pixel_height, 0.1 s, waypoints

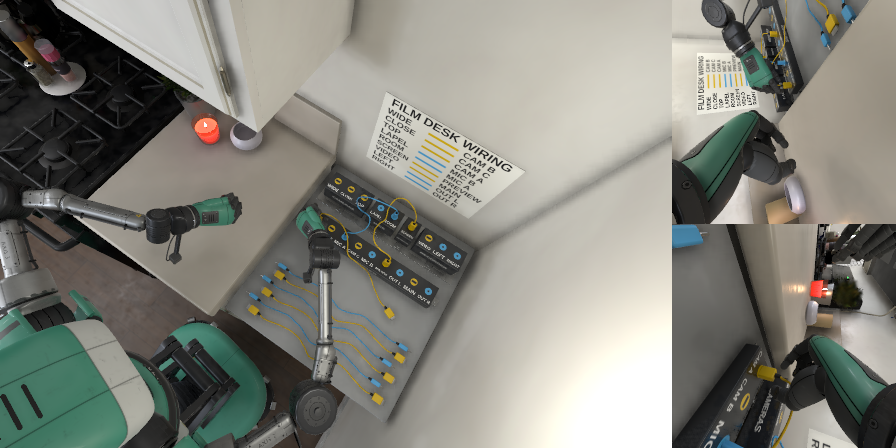R 28 956 388, 41 66 62, -84 1 55, 16, tips 15 25 125, 15 69 125, 6 44 72, -10 40 65, -22 39 58. L -224 893 392, 8 67 74, -99 0 11, 10, tips 15 -29 124, 15 -64 125, 7 -44 74, -10 -40 66, -21 -39 60. Base. Camera 1028, 8 93 36, 100 -8 0

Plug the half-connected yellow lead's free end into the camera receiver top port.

R316217078500500501501t500500500i500499501m500500502r500500501l500500501 L229203135500499499501t500500500i499500500m500501500r500500499l500499499 B500500500
